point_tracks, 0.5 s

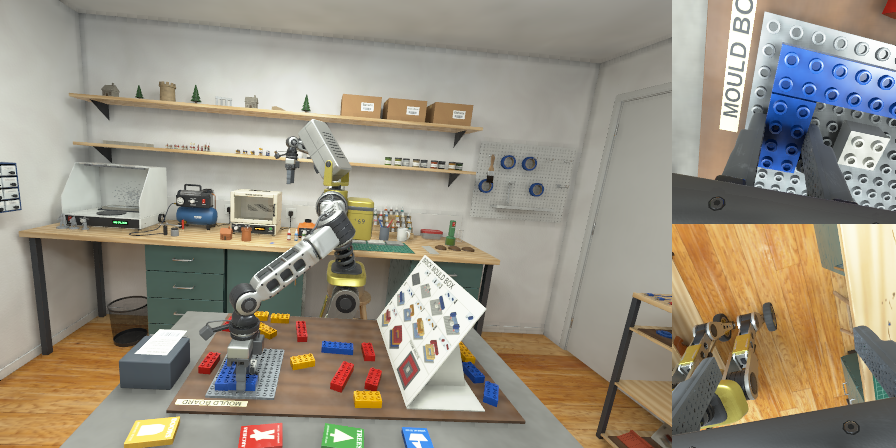R -250 -233 1672, -7 98 18, 2 -18 98, 110. L -225 378 742, -7 98 18, -4 -19 98, 30. Base. Camera 1379, 7 -98 -18
0: (290.5, 158.3, 1.650)
1: (287.5, 181.1, 1.608)
2: (291.3, 180.1, 1.736)
10: (243.4, 333.2, 0.720)
11: (245.0, 371.4, 0.767)
12: (239.6, 385.6, 0.717)
base: (0.000, 0.000, 0.000)

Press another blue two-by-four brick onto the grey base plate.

0: (290.2, 158.1, 1.647)
1: (287.2, 181.0, 1.605)
2: (291.1, 179.9, 1.733)
10: (243.1, 337.3, 0.721)
11: (243.4, 379.1, 0.754)
12: (241.2, 385.1, 0.734)
